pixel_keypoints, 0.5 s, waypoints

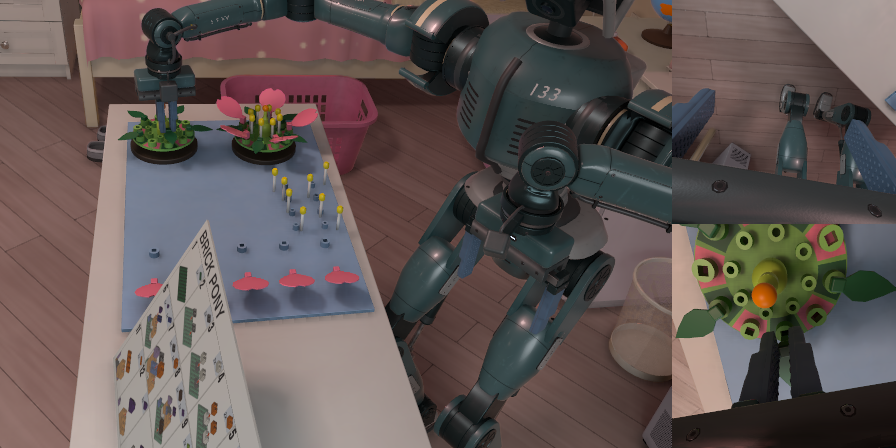R -347 -203 1462, -10 79 61, 92 -16 35, 10. L 210 89 901, -10 78 61, -63 -52 57, 110. Base. Camera 858, 10 -78 -61

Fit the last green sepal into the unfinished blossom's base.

R329280506327360507337358504 B500500500
